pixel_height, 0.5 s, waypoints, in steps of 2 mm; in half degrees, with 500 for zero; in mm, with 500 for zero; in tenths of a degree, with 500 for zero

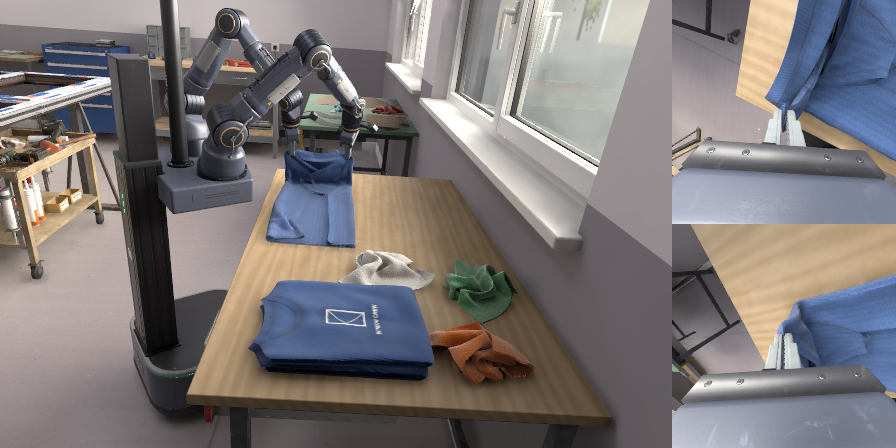R 77 484 1724, 0 93 37, -25 36 -90, 3. L -139 485 1728, 1 93 37, 23 36 -90, 7. Base. Camera 1421, 3 41 91, 100 -7 0

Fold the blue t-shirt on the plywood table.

R347154469500500500497 L290150468500500500501 B440415500
